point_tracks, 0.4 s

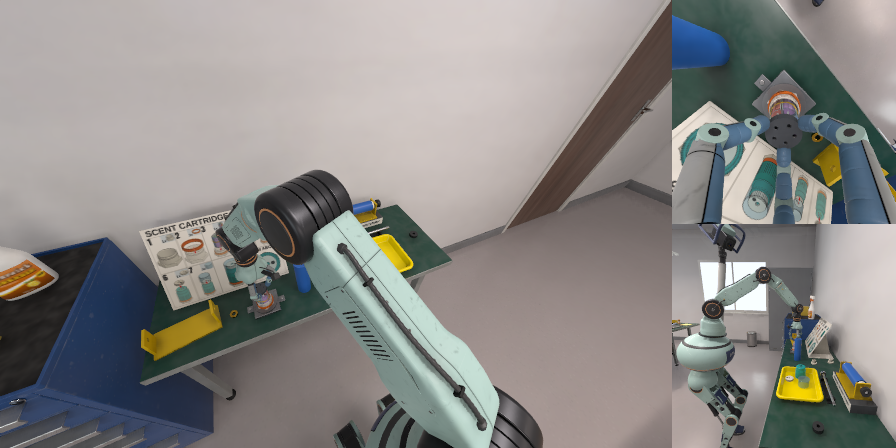R -255 212 746, 0 73 68, -80 41 -44, 37, tips 0 -27 146, 23 13 146, -23 13 146. Base. Camera 776, 0 -73 -68
0: (249.0, 264.7, 0.664)
1: (266.5, 282.1, 0.759)
2: (250.2, 291.3, 0.733)
3: (0.000, -0.027, 0.146)
4: (0.023, 0.013, 0.146)
5: (-0.023, 0.013, 0.146)
base: (0.000, 0.000, 0.000)

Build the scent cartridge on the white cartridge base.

0: (249.4, 266.2, 0.668)
1: (264.7, 284.4, 0.758)
2: (252.7, 291.3, 0.740)
3: (0.000, -0.016, 0.142)
4: (0.008, 0.005, 0.139)
5: (-0.007, 0.005, 0.140)
